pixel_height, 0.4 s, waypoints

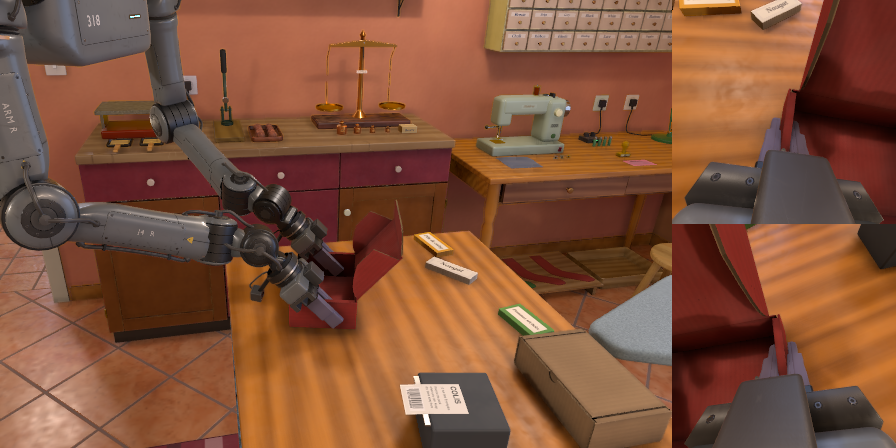R 11 587 852, 69 72 -2, -3 0 -100, 13. L 15 588 1052, 69 72 -2, -2 -1 -100, 13. Base. Camera 624, 1 42 91, 100 -2 0

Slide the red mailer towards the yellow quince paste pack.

R347291036500499501491 L348248035501500499491 B500500500
